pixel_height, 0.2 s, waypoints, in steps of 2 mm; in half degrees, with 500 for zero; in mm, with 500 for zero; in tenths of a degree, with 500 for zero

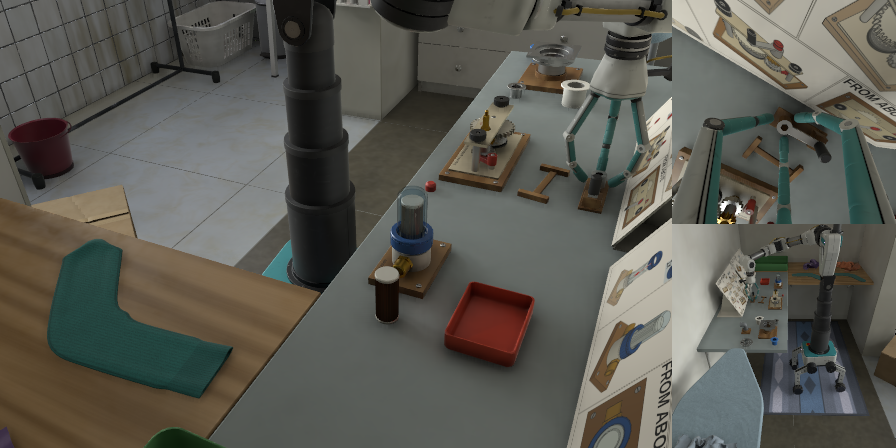R 407 530 898, 0 100 0, -45 0 -90, 37, tips 0 -25 199, 22 12 199, -22 12 199. Base. Camera 1377, -3 56 83, 100 5 0

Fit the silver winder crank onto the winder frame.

R598174422500500500499t500501500i499500500m501499500
